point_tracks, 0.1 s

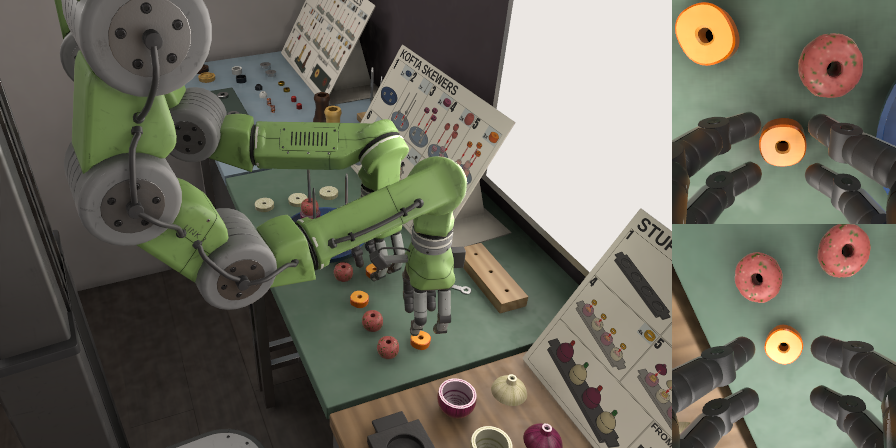R 142 149 1026, 1 81 59, -9 -59 80, 34, tips 19 -25 147, 18 25 147, -18 25 147, -18 -25 146. L 73 76 1193, 0 80 60, -57 -49 66, 29, tips 18 22 146, 18 -23 147, -18 -23 147, -18 23 147. Base. Camera 795, -1 -80 -59
0: (428.6, 257.5, 0.955)
1: (426.0, 326.7, 1.005)
2: (419.4, 303.1, 1.048)
3: (0.019, -0.025, 0.147)
4: (0.018, 0.025, 0.147)
5: (-0.018, 0.025, 0.147)
6: (-0.018, -0.025, 0.146)
10: (376.0, 211.3, 1.121)
11: (366.0, 256.3, 1.209)
12: (381.9, 270.0, 1.177)
13: (0.018, 0.022, 0.146)
14: (0.018, -0.023, 0.147)
15: (-0.018, -0.023, 0.147)
16: (-0.018, 0.023, 0.147)
base: (0.000, 0.000, 0.000)

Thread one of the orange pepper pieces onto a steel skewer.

0: (428.6, 257.5, 0.955)
1: (425.9, 326.8, 1.004)
2: (419.3, 303.1, 1.048)
6: (-0.018, -0.026, 0.146)
10: (375.4, 215.9, 1.127)
11: (365.7, 260.4, 1.215)
12: (381.6, 274.1, 1.182)
15: (-0.018, -0.022, 0.147)
